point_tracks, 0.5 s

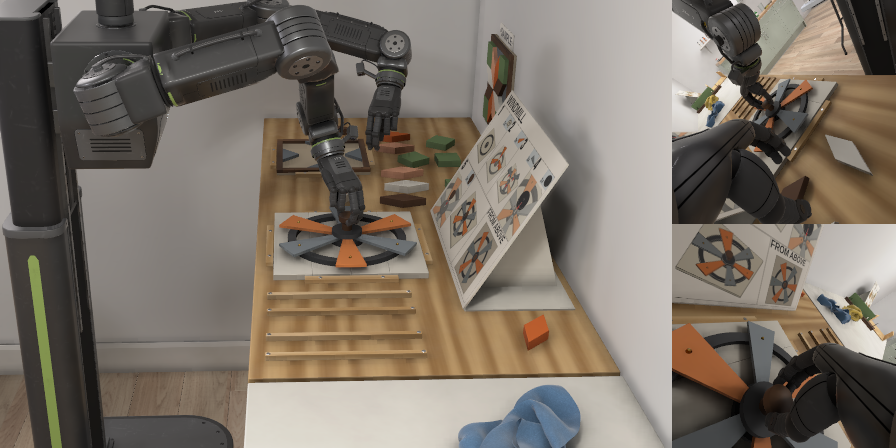R 21 -15 1812, -2 91 41, 51 36 -78, 24, tips 11 21 104, 21 58 105, 5 58 105, -8 34 51, -17 33 46. L 89 -178 2034, -1 92 39, 28 -37 89, 49, tips 13 -9 104, 20 -70 105, 6 -70 105, -9 -34 55, -18 -33 50. Base. Camera 787, 1 -91 -41
0: (347.6, 155.7, 1.763)
1: (340.2, 210.8, 1.829)
2: (352.3, 219.0, 1.795)
3: (0.011, 0.021, 0.104)
4: (0.021, 0.058, 0.105)
5: (0.005, 0.058, 0.105)
6: (-0.008, 0.034, 0.051)
7: (-0.017, 0.033, 0.046)
10: (378.0, 84.9, 1.987)
11: (380.3, 135.0, 2.064)
12: (372.6, 144.5, 2.003)
13: (0.013, -0.009, 0.104)
14: (0.020, -0.070, 0.105)
15: (0.006, -0.070, 0.105)
16: (-0.009, -0.034, 0.055)
17: (-0.018, -0.033, 0.050)
base: (0.000, 0.000, 0.000)

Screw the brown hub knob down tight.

0: (347.4, 154.9, 1.763)
1: (337.1, 210.1, 1.829)
2: (355.6, 218.3, 1.794)
3: (0.012, 0.017, 0.104)
4: (0.021, 0.063, 0.105)
5: (0.005, 0.063, 0.105)
6: (-0.008, 0.034, 0.053)
7: (-0.017, 0.033, 0.048)
10: (378.1, 85.0, 1.986)
11: (380.4, 135.1, 2.064)
12: (372.7, 144.7, 2.002)
14: (0.020, -0.071, 0.105)
